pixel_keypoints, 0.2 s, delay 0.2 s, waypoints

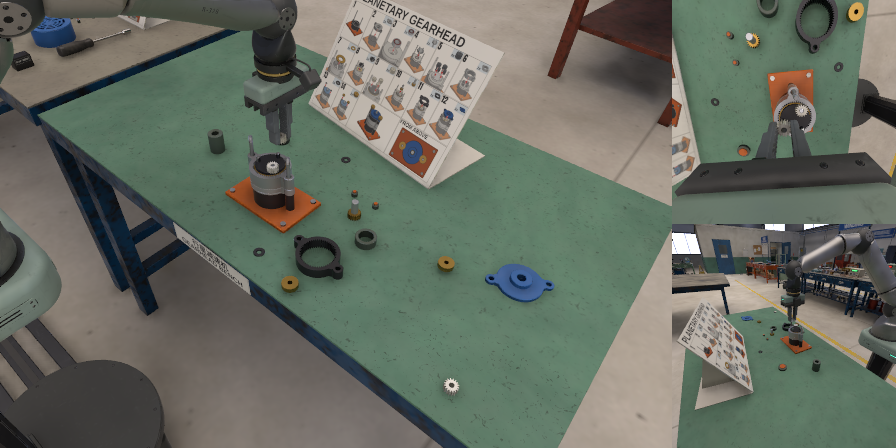R -103 -166 911, -2 71 71, -65 52 -55, 18. Base. Camera 1509, 3 -71 -71

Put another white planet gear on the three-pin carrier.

R437287523446368517435378524 B500500500
